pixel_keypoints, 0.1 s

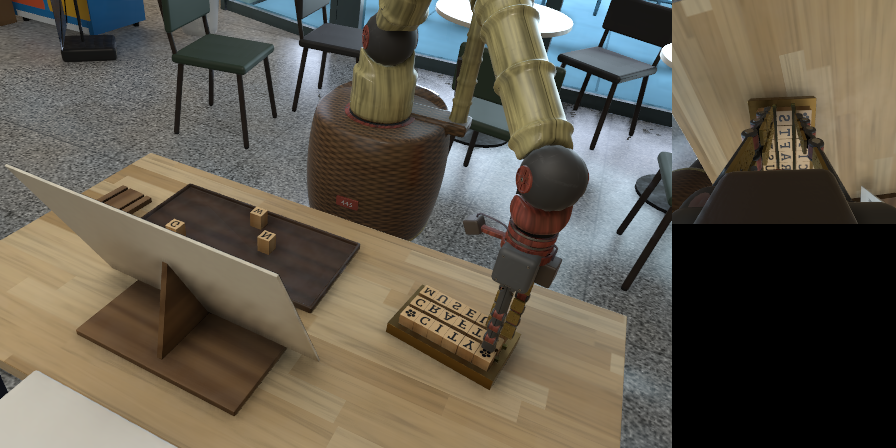R 250 166 834, -7 81 59, -58 44 -68, 34. Base. Camera 668, 7 -81 -59

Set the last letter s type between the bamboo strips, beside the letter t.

R680567495667638498652671493
